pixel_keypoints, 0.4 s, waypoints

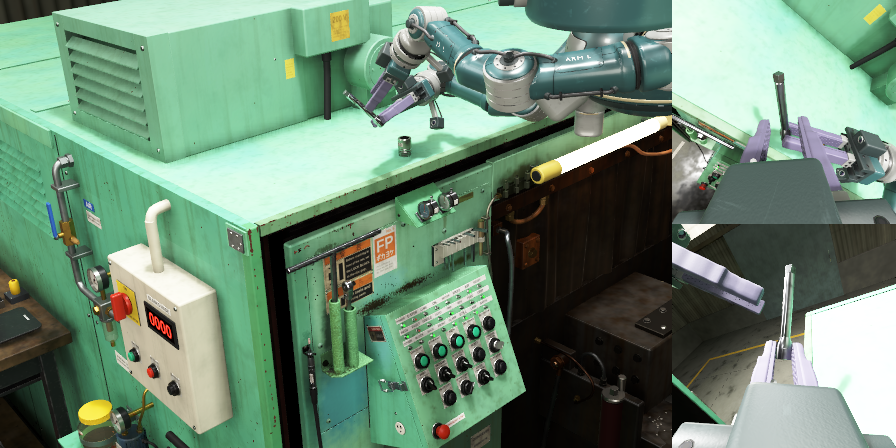R 92 -211 1706, -60 49 -63, -62 22 75, 17. L 75 -247 1649, -37 43 82, 27 -80 54, 30. Camera 2190, -6 -91 -41

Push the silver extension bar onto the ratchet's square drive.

R576308500547341504541345496 L555273522531314519526340519
